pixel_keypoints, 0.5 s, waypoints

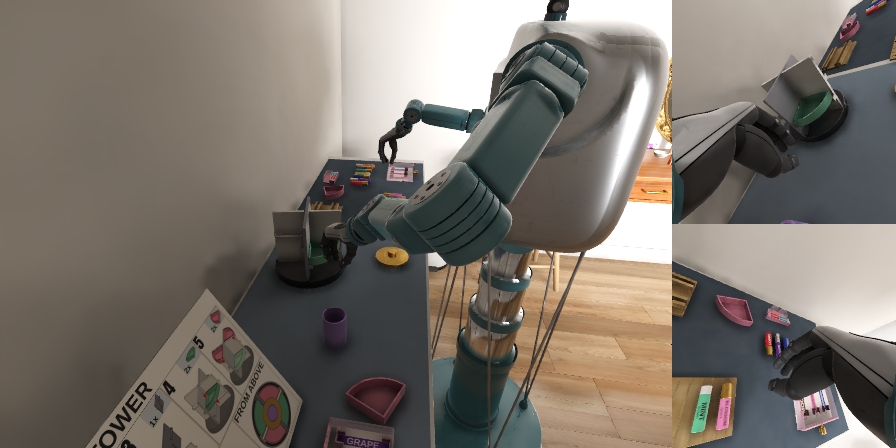R 209 -254 1479, 6 89 45, -69 -29 67, 15, tips 15 32 125, 24 62 126, 6 62 126. L 5 88 885, -9 80 60, 71 47 -52, 14, tips 15 -32 124, 24 -61 125, 7 -62 125. Base. Camera 1465, -2 -87 -49

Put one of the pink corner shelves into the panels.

R551359500554405503549402497i500500500m500500500 L506493500507560498495547502t500500500i500500500m500500500 B511452596
